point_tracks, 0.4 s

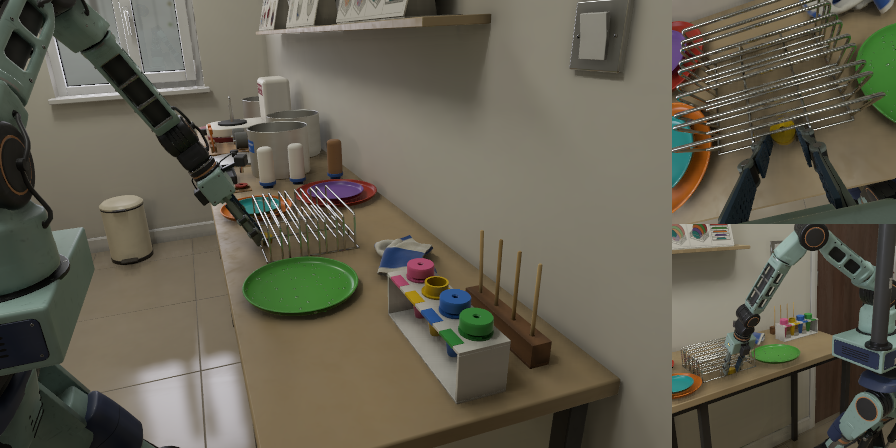R -191 20 1159, 51 73 45, 28 35 -89, 42. Base. Camera 466, -5 -93 -37
0: (223.3, 193.0, 1.105)
1: (252.8, 226.8, 1.187)
2: (256.4, 236.3, 1.131)
base: (0.000, 0.000, 0.000)

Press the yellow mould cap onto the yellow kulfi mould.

0: (218.7, 192.7, 1.102)
1: (248.8, 227.3, 1.179)
2: (251.7, 235.3, 1.133)
